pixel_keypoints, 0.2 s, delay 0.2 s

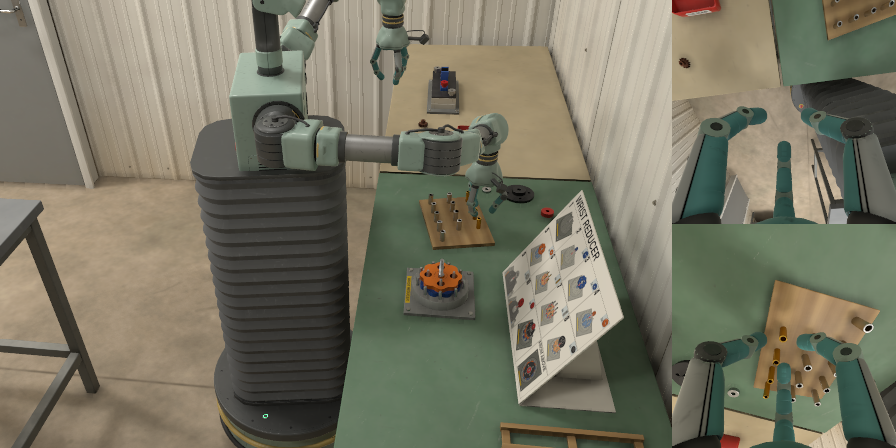R 395 -45 1779, 4 81 58, -98 -9 18, 40, tips 0 -31 147, 22 13 147, -24 14 147. L 164 -432 1896, 4 81 58, 25 56 -79, 45, tips 0 31 147, 27 -15 147, -27 -15 147. Base. Camera 1965, -4 -81 -59

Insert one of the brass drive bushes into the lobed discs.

R646420502649476503635475501t500510500i493495499m509495499 L555218500559283502551273498t500500500i500500500m500501500 B500500500
